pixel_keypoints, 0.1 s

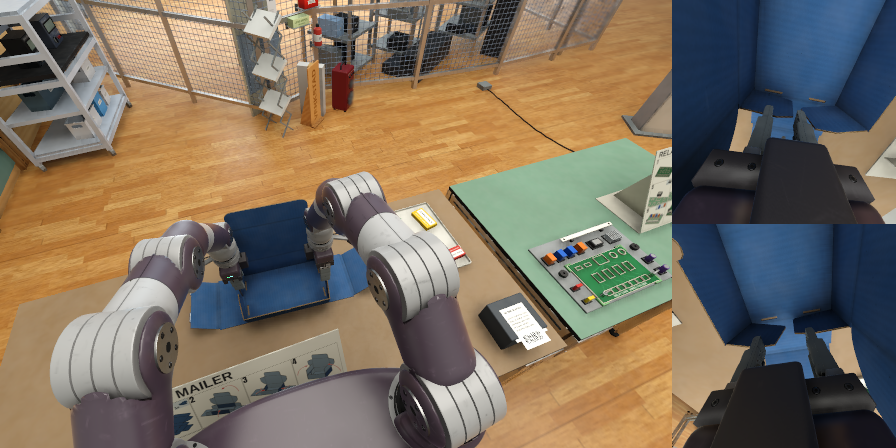R -41 131 942, 1 65 76, -26 -73 63, 59. L -289 166 928, -1 61 79, 27 76 -58, 32. Base. Camera 905, 0 -64 -77

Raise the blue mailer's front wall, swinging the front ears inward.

R484527519489580516482544520 L392551504403596500402570506 B500500500
